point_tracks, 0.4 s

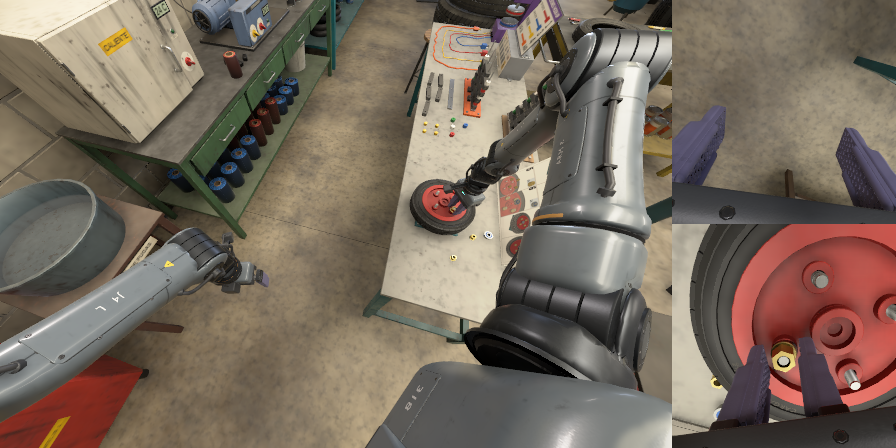R 452 -61 852, 0 47 88, -28 -85 45, 27. L -257 170 655, 3 45 89, 100 -3 -1, 94. Base. Camera 818, 0 -47 -88
0: (470.8, 187.8, 0.746)
1: (457.3, 212.1, 0.841)
2: (450.9, 202.0, 0.862)
10: (228.7, 270.5, 0.548)
11: (266.6, 280.6, 0.655)
12: (227.8, 281.7, 0.656)
base: (0.000, 0.000, 0.000)

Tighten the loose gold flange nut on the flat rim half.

0: (471.0, 187.9, 0.746)
1: (455.7, 209.3, 0.847)
2: (452.9, 205.0, 0.856)
10: (228.8, 270.6, 0.548)
11: (266.7, 280.7, 0.655)
12: (227.9, 281.7, 0.656)
